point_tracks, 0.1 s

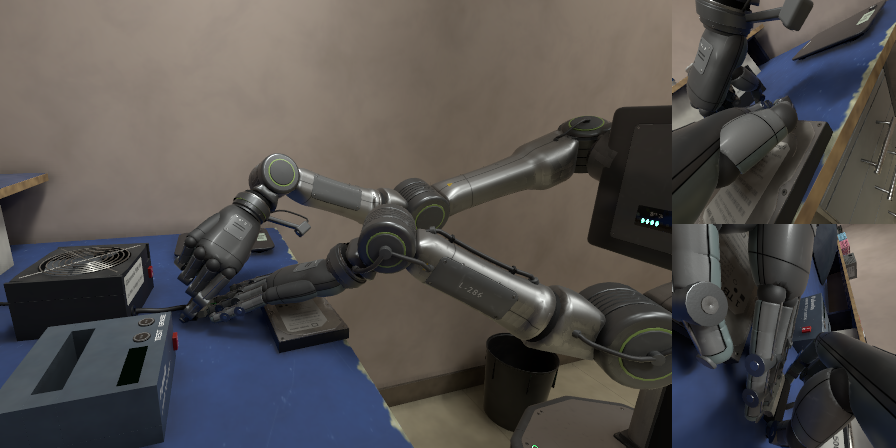R -224 127 584, -60 78 19, 3 26 -97, 33, tips 15 21 148, 17 90 149, 7 54 74, -12 51 66, -26 50 60. L -77 180 592, -20 92 34, 94 28 -21, 52, tips 67 -109 81, 40 -174 111, 9 -183 121, -25 -173 116, -58 -146 99. Camera 1049, 2 -96 -27
0: (236.5, 244.7, 0.562)
1: (201.0, 294.6, 0.610)
2: (189.7, 310.0, 0.559)
3: (0.015, 0.021, 0.148)
4: (0.017, 0.090, 0.149)
5: (0.007, 0.054, 0.074)
6: (-0.012, 0.051, 0.066)
7: (-0.026, 0.050, 0.060)
10: (300.3, 269.2, 0.551)
11: (308.1, 341.5, 0.584)
12: (267.9, 326.1, 0.600)
13: (0.067, -0.109, 0.081)
14: (0.040, -0.174, 0.111)
15: (0.009, -0.183, 0.121)
16: (-0.025, -0.173, 0.116)
17: (-0.058, -0.146, 0.099)

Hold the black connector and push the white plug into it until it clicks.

0: (237.7, 246.7, 0.560)
1: (201.2, 298.6, 0.603)
2: (193.2, 309.8, 0.566)
3: (0.024, 0.060, 0.137)
4: (0.023, 0.052, 0.138)
5: (0.007, 0.053, 0.075)
6: (-0.013, 0.051, 0.066)
7: (-0.025, 0.049, 0.061)
10: (295.1, 269.5, 0.551)
11: (307.0, 341.5, 0.584)
12: (266.1, 327.7, 0.600)
13: (0.066, -0.109, 0.081)
15: (0.007, -0.187, 0.116)
16: (-0.028, -0.176, 0.111)
17: (-0.059, -0.147, 0.098)
